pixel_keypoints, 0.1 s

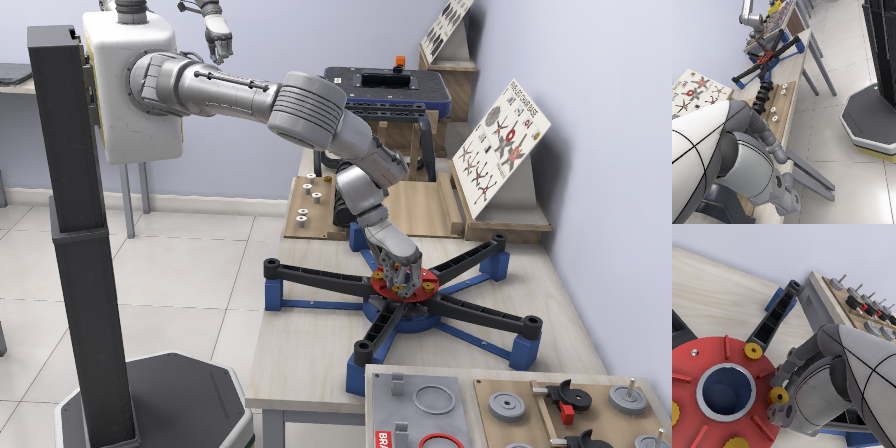R 131 130 1380, -3 88 47, 78 32 -55, 16, tips 16 32 134, 26 65 136, 6 65 135, -11 47 60. L -379 -515 2119, -4 89 46, -54 -40 74, 4, tips 17 -36 122, 19 -66 124, 7 -47 80, -11 -43 71. Base. Camera 1620, 4 -89 -46

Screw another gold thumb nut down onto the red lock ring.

R566516502559588500564596502t499516496i498491497m500496498r500499500 L380202500381259498382260502t500500500i500500500m500500500r500500500 B500500500
